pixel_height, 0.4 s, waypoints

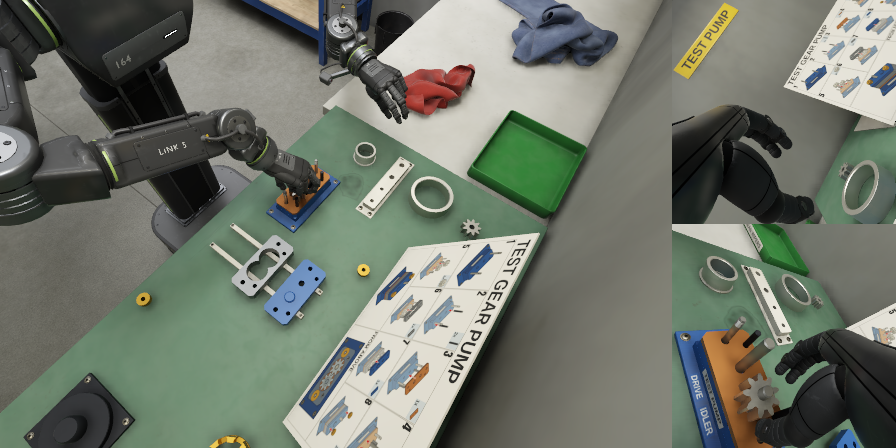R -59 609 412, 2 100 -1, 100 -2 -5, 44, tips 12 11 104, 20 67 105, 5 67 105, -8 34 55, -18 33 49. L 145 524 542, 56 72 -41, -27 62 73, 48, tips 12 -9 104, 20 -70 105, 5 -70 105, -8 -34 55, -18 -33 50. Base. Camera 690, 4 88 47, 100 -4 0

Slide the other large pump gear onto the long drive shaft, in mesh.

R265211159474512452524t500489500i500512500m500512500r500500500l500500500 L393114166500500500500t500500500i500500500m500500500r500500499l499500499 B500500500
